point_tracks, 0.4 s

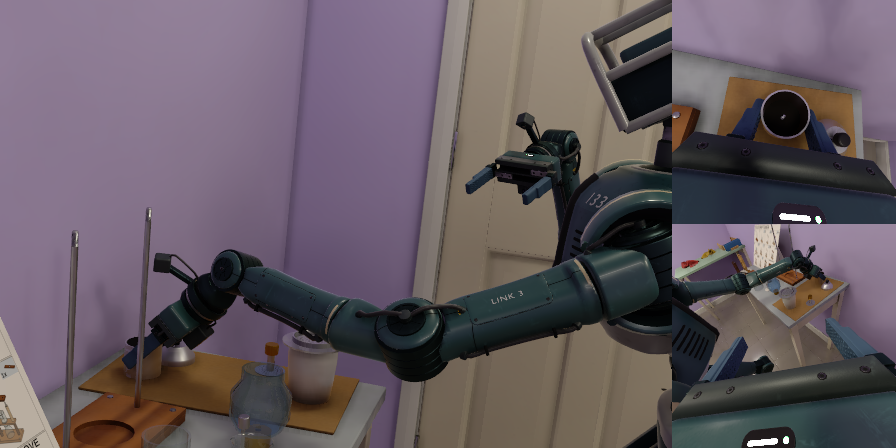R 292 -58 1552, -67 45 -59, -72 -18 67, 110. L -295 197 1322, -73 60 31, 28 -16 95, 55. Base. Camera 515, 10 -98 -19
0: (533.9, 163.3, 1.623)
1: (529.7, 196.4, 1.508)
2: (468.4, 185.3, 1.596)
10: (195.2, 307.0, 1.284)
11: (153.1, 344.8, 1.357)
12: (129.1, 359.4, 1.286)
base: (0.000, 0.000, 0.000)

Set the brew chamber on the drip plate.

10: (206.7, 297.6, 1.280)
11: (162.7, 336.8, 1.349)
12: (141.7, 349.4, 1.286)
